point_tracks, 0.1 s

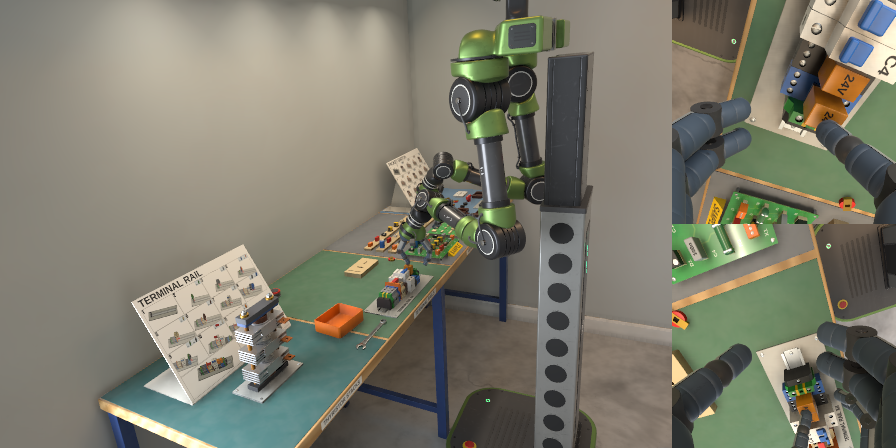R 349 -4 1848, 10 95 31, 70 15 -69, 45, tips 0 -31 146, 12 31 147, -12 30 147. L 284 128 1745, 19 88 44, -96 7 29, 45, tips 0 31 146, 12 -31 147, -12 -30 147. Base. Camera 779, -10 -95 -31
0: (426.7, 190.8, 1.811)
1: (421.0, 220.5, 1.871)
2: (435.5, 223.1, 1.826)
3: (0.000, -0.031, 0.146)
4: (0.012, 0.031, 0.147)
5: (-0.012, 0.030, 0.147)
10: (411.3, 229.5, 1.693)
11: (406.3, 259.6, 1.754)
12: (424.7, 258.7, 1.736)
13: (0.000, 0.031, 0.146)
14: (0.012, -0.031, 0.147)
15: (-0.012, -0.030, 0.147)
base: (0.000, 0.000, 0.000)

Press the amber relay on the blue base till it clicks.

0: (426.7, 190.8, 1.812)
1: (421.0, 220.6, 1.871)
2: (435.5, 223.1, 1.826)
3: (0.000, -0.032, 0.145)
5: (-0.012, 0.029, 0.146)
10: (412.3, 232.2, 1.693)
11: (407.4, 262.2, 1.755)
12: (425.7, 261.4, 1.736)
13: (0.000, 0.031, 0.145)
